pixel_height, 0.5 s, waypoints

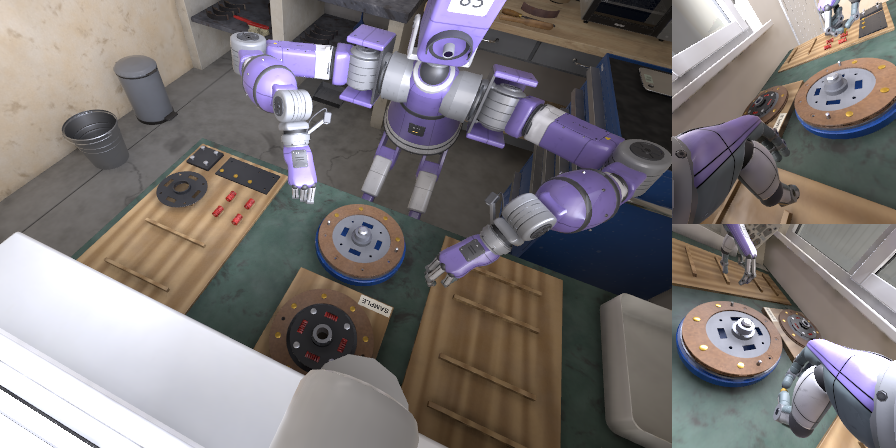R -29 636 548, 0 100 2, 21 2 -98, 0, tips 17 35 106, 19 56 108, 7 44 66, -10 41 59. L 295 657 352, 0 100 0, 93 0 36, 43, tips 14 -18 124, 23 -75 126, 6 -76 126, -10 -40 66. Base. Camera 730, 6 80 59, 100 -7 0

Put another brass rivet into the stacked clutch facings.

R367234094501491500501t500504498i501496498m500500500r500500500 L442274072500500500501t500500500i500499500m500500500r500500500 B500500500
